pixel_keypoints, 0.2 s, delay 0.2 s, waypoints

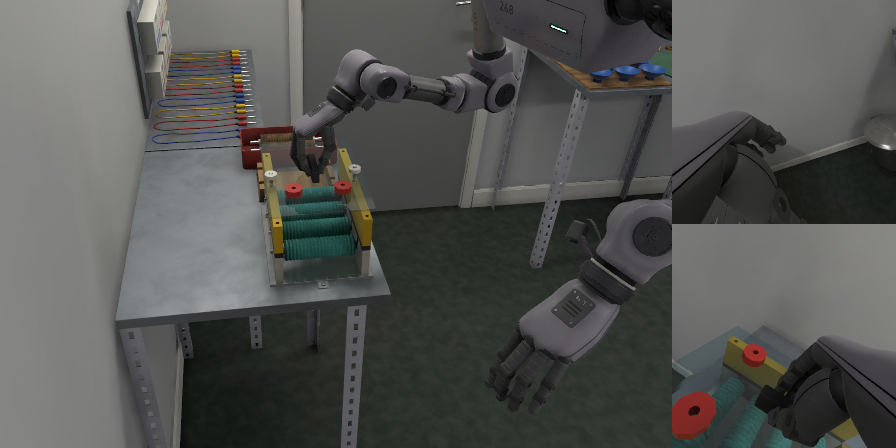R -47 -116 1275, -2 92 39, -96 9 -25, 10, tips 16 33 124, 21 58 126, 5 57 125, -12 56 122, -30 55 109. L 254 188 784, -2 81 58, 88 -25 39, 96, tips 15 12 123, 26 -105 124, 5 -106 125, -16 -106 122, -40 -102 103. Base. Camera 836, 2 -81 -58

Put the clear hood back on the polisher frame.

R476333501480417500472418502t502534483i498479490m500490496r500496499l500498499 L716613500 B500500500
